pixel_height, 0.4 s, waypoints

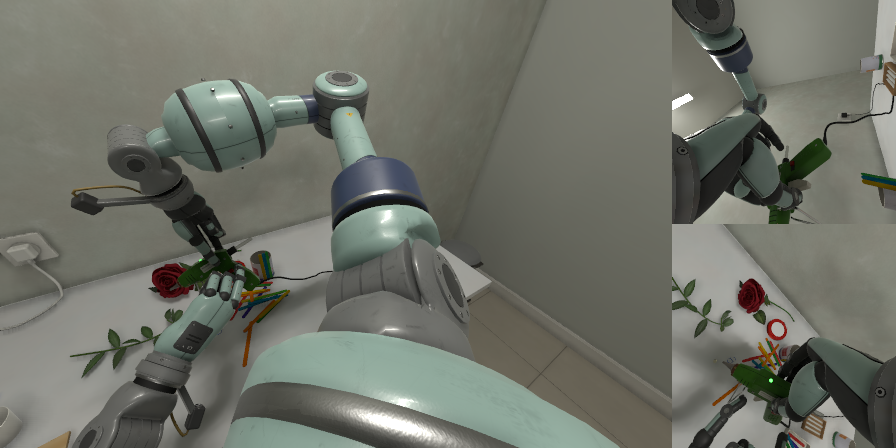R -239 308 336, 42 88 -24, -36 40 84, 21, tips 15 26 124, 24 62 126, 7 63 125, -10 43 56. L -209 333 292, -25 14 96, -73 62 -28, 41, tips 15 -8 124, 15 -86 125, 6 -43 74, -10 -40 66. Camera 553, 1 56 83, 100 -1 0

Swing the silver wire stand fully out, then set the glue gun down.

R214255246500500500485t503526491i497485495m499490496r500499500 L213288213500500500501t500501500i500500500m500500500r500500500
